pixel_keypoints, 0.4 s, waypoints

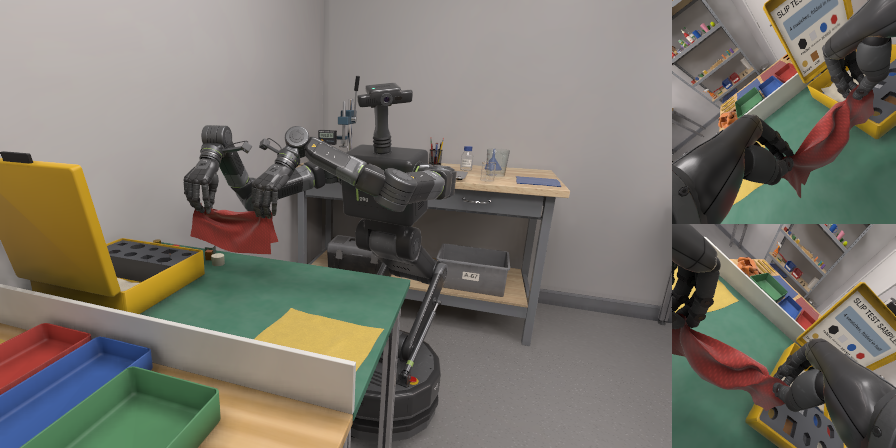R -364 -45 1192, -3 98 22, -20 21 -96, 0, tips 17 37 123, 23 52 126, 3 52 125, -13 47 122, -27 49 109. L -204 -33 1161, -17 94 29, 49 -17 86, 0, tips 15 -40 123, 21 -54 126, 4 -52 124, -12 -47 122, -28 -49 109. Base. Camera 1307, 2 -96 -29

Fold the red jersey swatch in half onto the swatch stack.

R369410500373474497370475504t500517494i498488495m501494497r500500500l500500500 L432417500t502483493i499513495m500503499r500500500l500500500 B505498499
